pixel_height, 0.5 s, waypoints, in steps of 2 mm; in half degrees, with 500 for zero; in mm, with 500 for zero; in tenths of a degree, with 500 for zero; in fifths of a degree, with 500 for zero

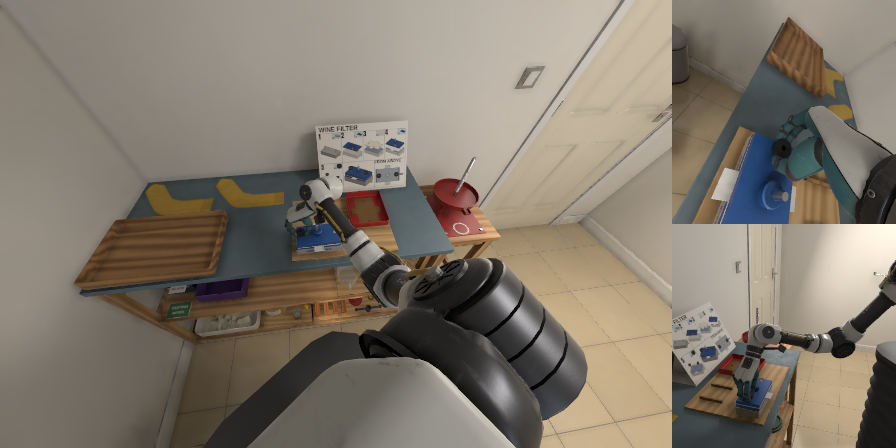R -129 644 504, 0 100 0, -100 0 3, 24, tips 15 28 124, 24 66 125, 6 67 125, -10 43 56, -22 41 51. Base. Head -41 50. Camera 1539, 0 77 64, 100 0 0

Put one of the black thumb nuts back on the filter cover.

R300231448500624499485t502523492i498488496m500488494r500500500l501499501 B500500500
